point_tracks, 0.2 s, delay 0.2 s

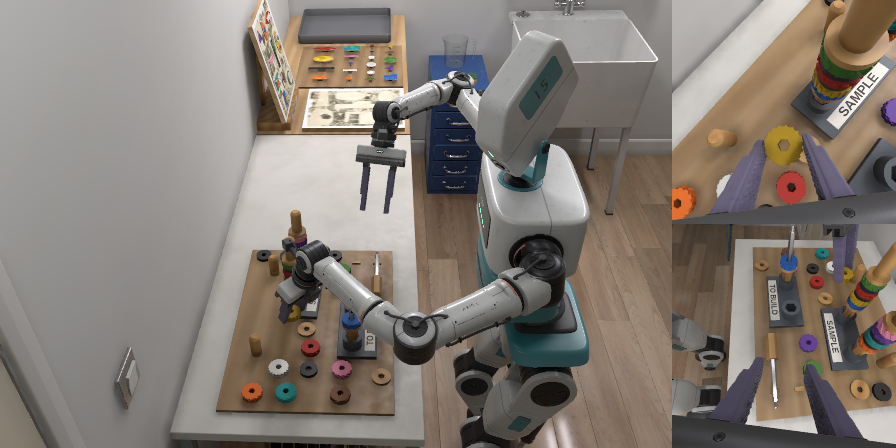R 105 -44 1858, -12 99 8, -96 -14 24, 54. L -110 220 1716, -23 57 79, 71 -45 54, 48. Base. Camera 1335, -4 -78 -62
0: (379.2, 162.8, 1.849)
1: (386.9, 208.5, 1.849)
2: (360.6, 205.0, 1.867)
10: (300.2, 286.9, 1.621)
11: (301.1, 303.6, 1.734)
12: (280.8, 317.7, 1.697)
base: (0.000, 0.000, 0.000)

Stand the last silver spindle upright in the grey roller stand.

0: (378.0, 197.3, 1.873)
1: (388.1, 241.8, 1.864)
2: (362.0, 240.1, 1.874)
10: (323.5, 264.9, 1.565)
11: (318.2, 285.3, 1.673)
12: (303.6, 299.4, 1.637)
